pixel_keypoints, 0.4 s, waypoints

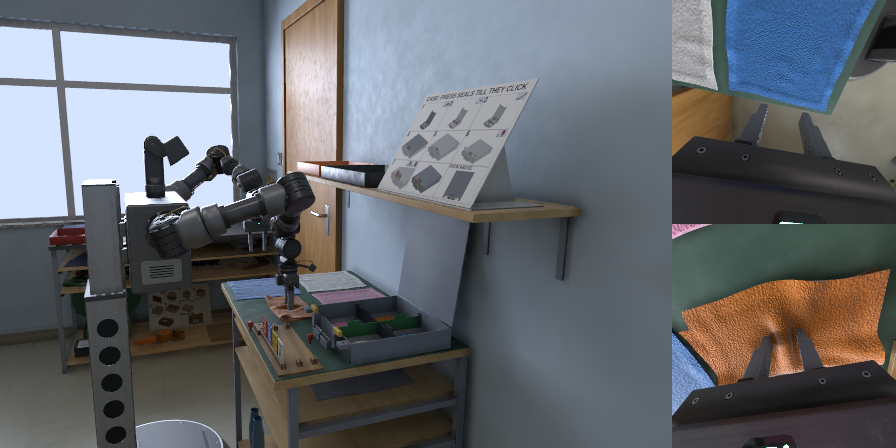R -165 286 1729, 0 98 18, 33 17 -93, 34. L -325 100 2024, -1 99 17, -93 5 -35, 45. Base. Camera 1381, 1 -99 -17

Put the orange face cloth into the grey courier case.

R452571500451617497455623503 L421492500 B500500500
